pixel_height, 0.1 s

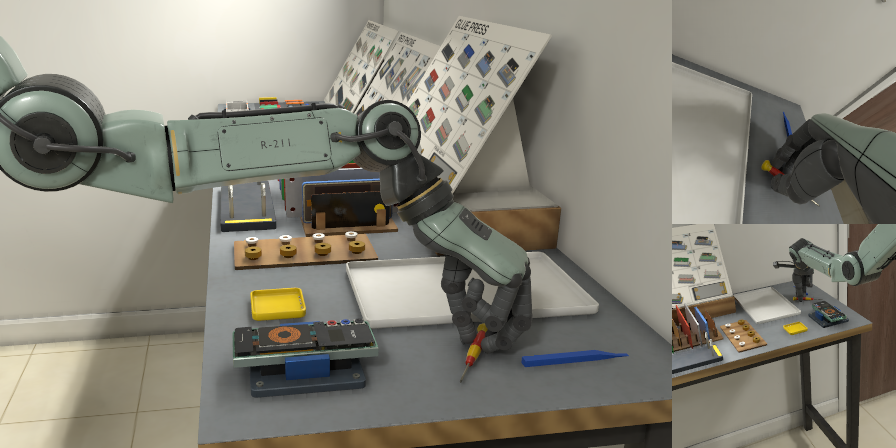R 173 405 716, 0 100 0, 93 0 -38, 7, tips 20 41 149, 32 68 151, 8 68 150, -14 52 67. Base. Camera 425, 0 35 94, 100 0 0

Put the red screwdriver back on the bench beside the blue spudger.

R480333018500500500502t500500500i500501500m500501500r500500500 B500500500
